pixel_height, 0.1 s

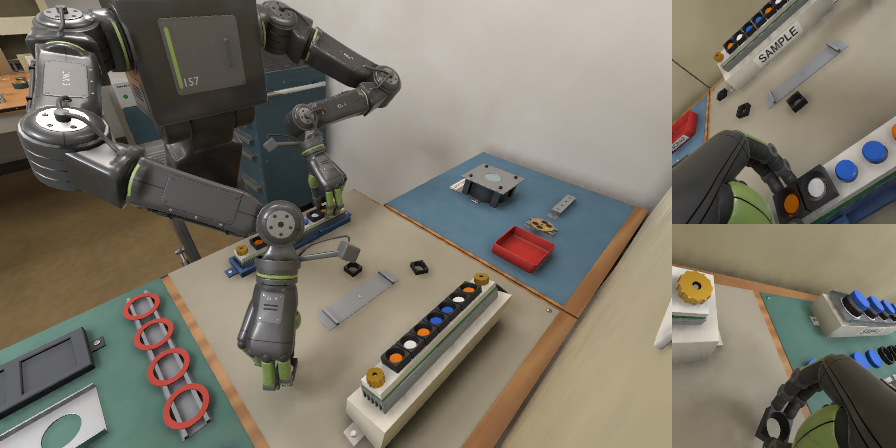R -73 474 255, 0 100 0, -11 0 -99, 24, tips 15 28 124, 24 67 125, 6 67 125, -10 41 57, -22 41 52. L -25 464 666, 0 100 0, -65 0 76, 30, tips 14 -23 124, 24 -68 125, 6 -68 125, -10 -43 56, -22 -42 51. Base. Camera 520, 1 61 79, 100 -1 0

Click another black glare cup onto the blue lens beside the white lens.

R281332058500490500480t504531488i498484495m499484494r499501499l500500499 L325204069500500500512t500504500i500494500m500493500r500501503l500501504 B500500500
